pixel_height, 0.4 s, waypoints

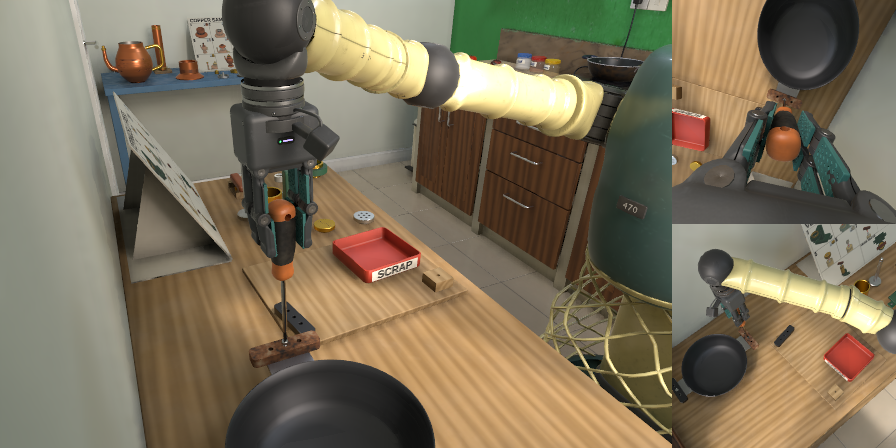R -63 276 512, 0 100 2, -88 1 -48, 31. Base. Camera 531, 0 46 89, 100 0 0

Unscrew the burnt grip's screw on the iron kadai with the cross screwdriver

R279229256500582501469 B500500500
